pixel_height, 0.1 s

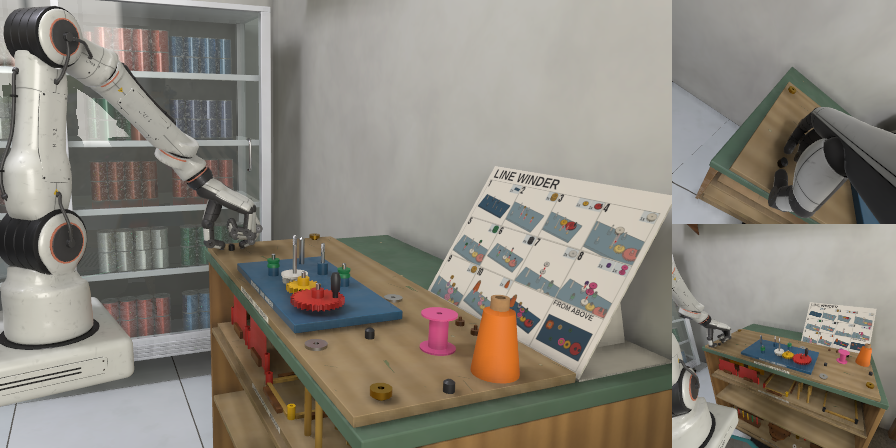R -256 373 1482, 0 100 -1, 93 1 38, 18, tips 24 39 154, 24 94 156, 9 62 105, -14 57 94, -30 55 85. Base. Camera 389, 0 20 98, 100 -2 0

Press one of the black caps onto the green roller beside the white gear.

R232251011500500500496t500502500i500498499m500500501r499500500l500501500 B500500500
